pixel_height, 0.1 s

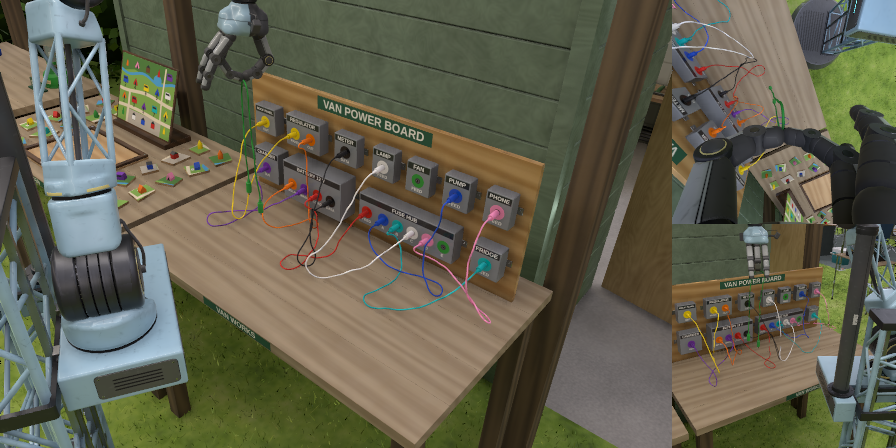R -223 465 1361, -8 99 -10, -92 -11 -37, 0, tips 0 -11 159, 30 95 176, 0 7 162, -30 95 176. Base. Camera 985, 0 54 84, 100 -1 0

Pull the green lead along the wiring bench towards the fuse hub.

R242078521t500512492i500499500m500480486r500500499 B500500500
